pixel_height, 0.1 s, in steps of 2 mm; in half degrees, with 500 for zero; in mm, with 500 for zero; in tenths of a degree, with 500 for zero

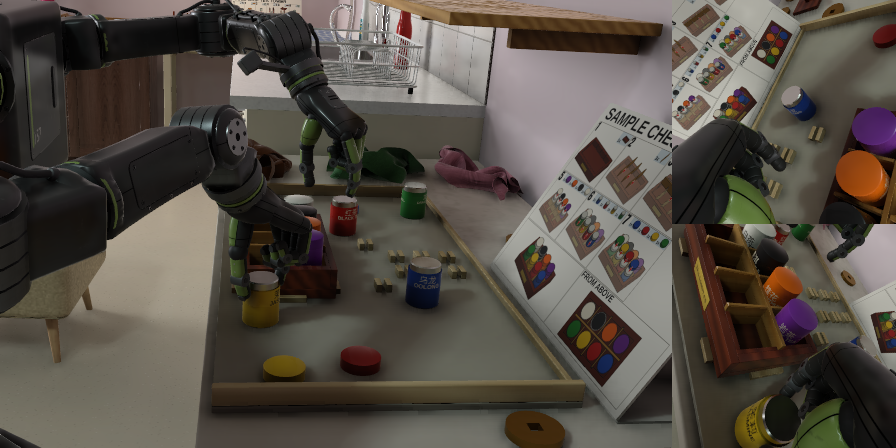R -67 367 844, 0 100 0, 62 0 78, 28, tips 15 17 124, 15 76 126, 6 43 74, -10 40 66, -21 39 59. L 9 298 1055, 0 100 0, -83 0 55, 37, tips 15 -11 124, 15 -82 125, 6 -43 71, -10 -40 63, -22 -40 56. Base. Camera 1208, 2 32 95, 100 -6 0

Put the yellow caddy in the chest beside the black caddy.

R262281421500500500495t500503500i500495500m500500500r500500500l501500500 L350177453500494500501t500500500i500500500m500499502r500500502l500500501 B500500500
